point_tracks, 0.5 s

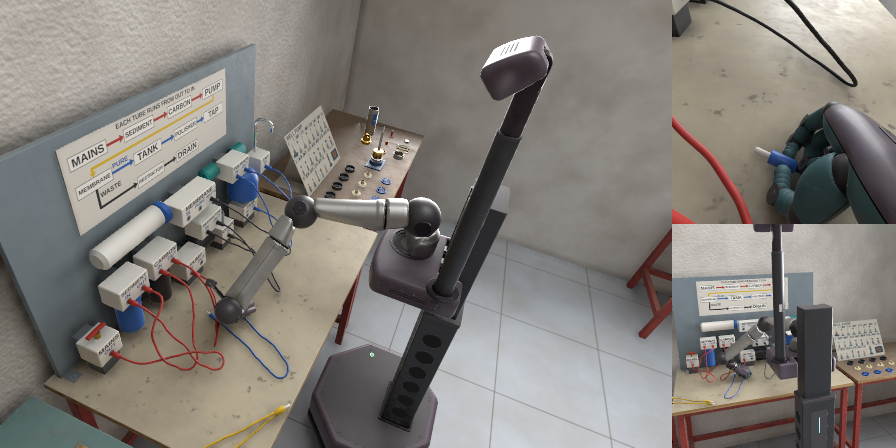R -346 284 1448, -49 47 73, 60 -42 68, 0, tips 20 37 104, 18 59 107, 7 44 69, -10 40 61, -21 39 55. Base. Camera 1161, 14 -78 -62
0: (243.9, 295.2, 1.361)
1: (229.4, 309.4, 1.442)
2: (234.0, 306.1, 1.455)
3: (0.020, 0.037, 0.104)
4: (0.018, 0.059, 0.107)
5: (0.007, 0.044, 0.069)
6: (-0.010, 0.040, 0.061)
7: (-0.021, 0.039, 0.055)
base: (0.000, 0.000, 0.000)

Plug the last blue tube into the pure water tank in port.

0: (269.9, 271.7, 1.316)
1: (252.1, 288.3, 1.393)
2: (256.6, 285.2, 1.407)
3: (0.020, 0.052, 0.096)
4: (0.022, 0.038, 0.095)
5: (0.007, 0.044, 0.063)
6: (-0.010, 0.041, 0.056)
7: (-0.021, 0.041, 0.051)
